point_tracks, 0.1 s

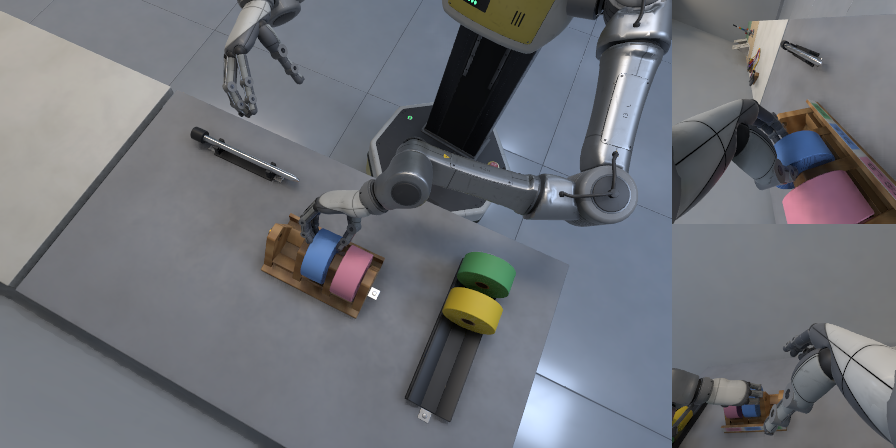R -106 -233 754, 44 81 40, -67 59 -45, 104, tips 9 -10 133, 25 112 135, 7 113 135, -11 113 131. L -17 29 885, -25 77 59, 89 42 -18, 42, tips 14 -22 134, 24 -80 135, 6 -81 136, -11 -79 131. Base. Camera 1734, 1 -38 -92
0: (238.3, 22.7, 0.707)
1: (299.4, 75.1, 0.782)
2: (247.6, 106.9, 0.727)
3: (0.009, -0.010, 0.133)
4: (0.025, 0.112, 0.135)
5: (0.007, 0.113, 0.135)
6: (-0.011, 0.113, 0.131)
10: (341.8, 189.9, 0.814)
11: (340.2, 243.8, 0.879)
12: (313.5, 230.8, 0.890)
13: (0.014, -0.022, 0.134)
14: (0.024, -0.080, 0.135)
15: (0.006, -0.081, 0.136)
16: (-0.011, -0.079, 0.131)
base: (0.000, 0.000, 0.000)

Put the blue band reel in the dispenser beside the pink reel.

0: (238.5, 22.3, 0.706)
1: (299.5, 74.8, 0.782)
2: (247.7, 106.5, 0.726)
10: (341.8, 192.0, 0.824)
11: (336.9, 243.7, 0.890)
12: (316.8, 233.9, 0.898)
13: (0.013, -0.059, 0.121)
14: (0.023, -0.059, 0.130)
15: (0.006, -0.068, 0.131)
16: (-0.011, -0.075, 0.130)
